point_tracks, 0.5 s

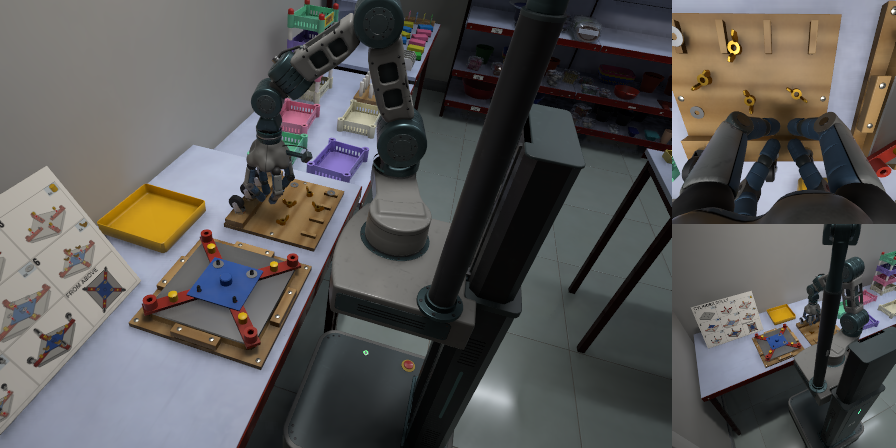R -173 -79 1150, -9 77 63, -88 24 -41, 22, tips 0 -21 157, 20 0 158, 0 20 158, -21 0 158. Base. Camera 754, 9 -77 -63
0: (268.3, 152.3, 1.074)
1: (276.1, 190.9, 1.159)
2: (260.8, 194.3, 1.141)
3: (0.000, -0.021, 0.157)
4: (0.020, 0.000, 0.158)
5: (0.000, 0.020, 0.158)
6: (-0.021, 0.000, 0.158)
base: (0.000, 0.000, 0.000)

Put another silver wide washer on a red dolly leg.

0: (292.6, 131.5, 1.182)
1: (298.3, 168.1, 1.267)
2: (284.7, 170.9, 1.250)
3: (0.000, -0.020, 0.158)
4: (0.020, 0.000, 0.157)
5: (0.000, 0.021, 0.158)
